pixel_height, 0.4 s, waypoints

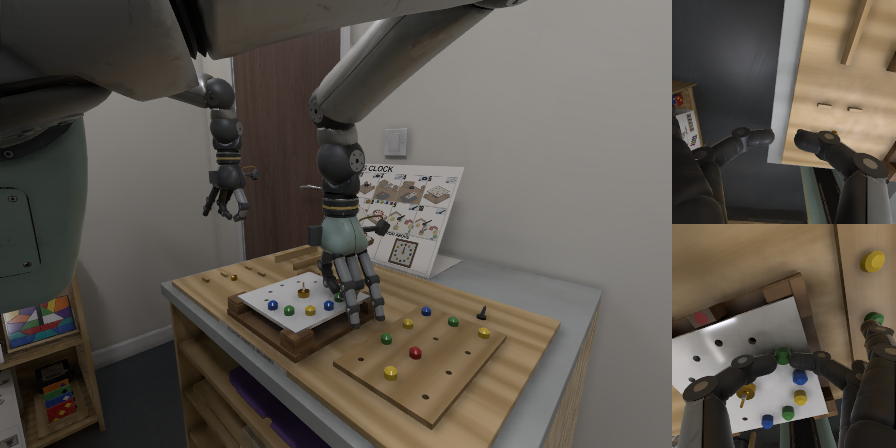R 7 247 517, 0 100 -1, 51 0 -86, 11, tips 0 -16 129, 23 83 143, 0 12 131, -23 81 143. L -272 177 827, 0 100 -1, 75 -1 -66, 18, tips 0 19 129, 23 -103 129, 0 -17 130, -23 -102 129. Base. Camera 303, 0 22 98, 100 0 0

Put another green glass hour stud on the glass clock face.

R339295058500500500502t500499500i500500500m500501500r500500500 L232219126500500500499t500500500i500500500m500501500r500499499 B500500500
